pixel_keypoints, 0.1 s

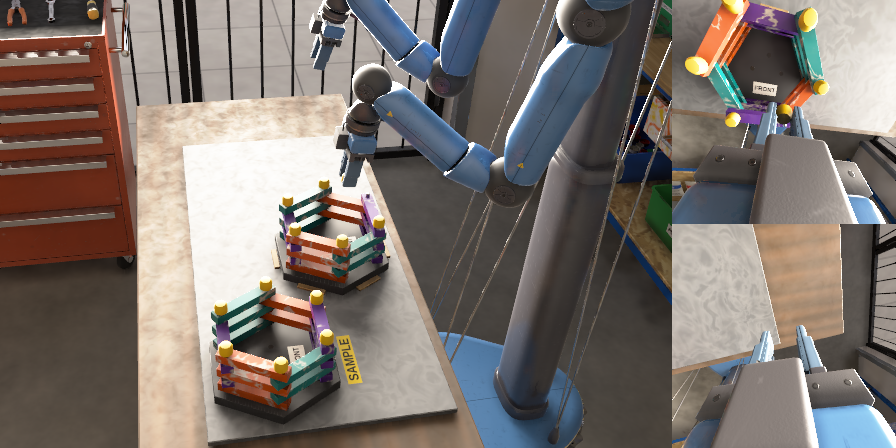R -43 -406 1974, -30 67 68, -16 -74 66, 35. L 25 -99 1654, -19 74 65, -19 -68 71, 23. Base. Camera 2020, 4 -78 -62

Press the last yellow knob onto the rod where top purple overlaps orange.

R496192500 L535362517525428512527436521 B500500500
